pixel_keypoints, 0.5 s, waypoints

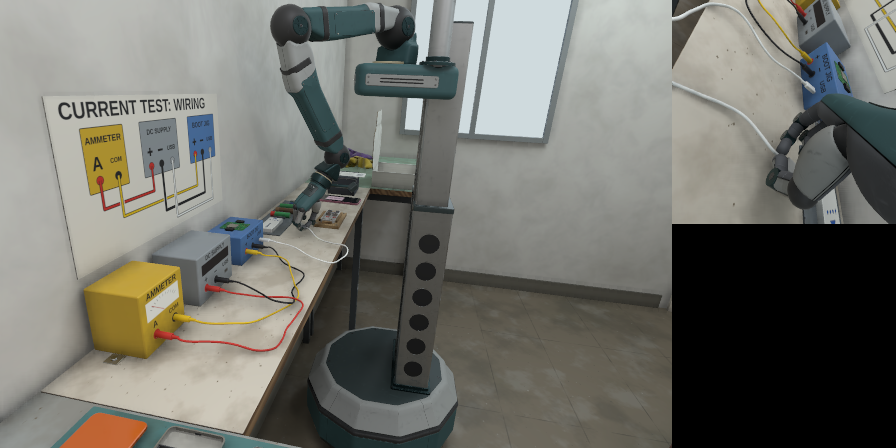R -97 17 1143, -18 88 44, -65 23 -73, 0, tips 18 35 107, 20 50 108, 6 45 63. Base. Camera 412, 4 -94 -33

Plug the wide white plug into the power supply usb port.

R469418402465478414462483412t500505498i500495497m500500500 B500500500
